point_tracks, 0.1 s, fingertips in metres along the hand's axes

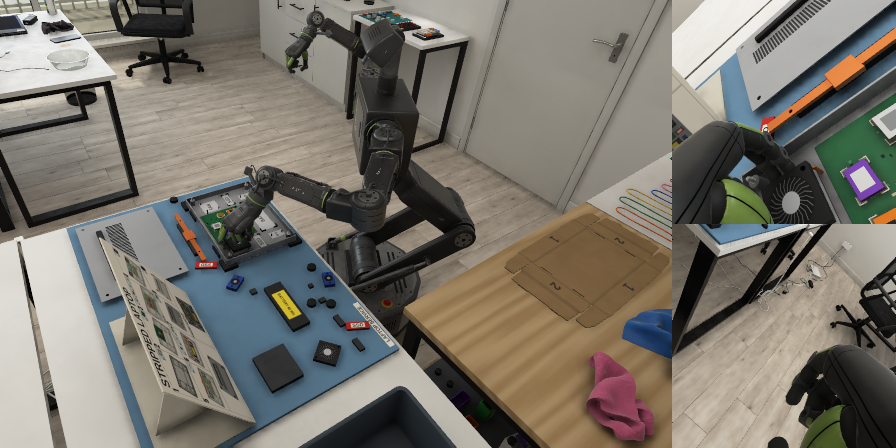R -162 -638 1928, -7 77 63, -71 40 -57, 17, tips 17 24 107, 17 70 108, 7 43 74, -10 40 66, -21 39 59. L -288 50 1336, -7 77 64, 82 -32 48, 52, tips 15 -12 124, 24 -79 126, 7 -79 125, -10 -43 56, -22 -41 51. Base. Camera 954, 7 -77 -64
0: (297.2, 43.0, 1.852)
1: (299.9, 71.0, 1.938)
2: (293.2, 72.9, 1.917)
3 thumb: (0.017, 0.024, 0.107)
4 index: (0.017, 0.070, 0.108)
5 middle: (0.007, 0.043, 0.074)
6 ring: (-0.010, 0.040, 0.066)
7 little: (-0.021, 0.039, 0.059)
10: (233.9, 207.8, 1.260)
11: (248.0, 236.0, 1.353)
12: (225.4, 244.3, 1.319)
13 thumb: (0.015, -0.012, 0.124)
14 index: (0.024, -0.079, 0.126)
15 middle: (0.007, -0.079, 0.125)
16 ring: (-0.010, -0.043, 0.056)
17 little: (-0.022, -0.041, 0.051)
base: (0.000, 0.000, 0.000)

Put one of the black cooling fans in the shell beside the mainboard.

0: (297.2, 43.1, 1.852)
1: (300.0, 71.1, 1.939)
2: (293.2, 73.0, 1.917)
4 index: (0.018, 0.069, 0.108)
6 ring: (-0.010, 0.040, 0.065)
10: (234.6, 209.1, 1.264)
11: (246.3, 238.0, 1.354)
12: (228.5, 244.5, 1.327)
13 thumb: (0.016, -0.025, 0.123)
14 index: (0.023, -0.072, 0.125)
15 middle: (0.007, -0.073, 0.124)
17 little: (-0.021, -0.041, 0.051)
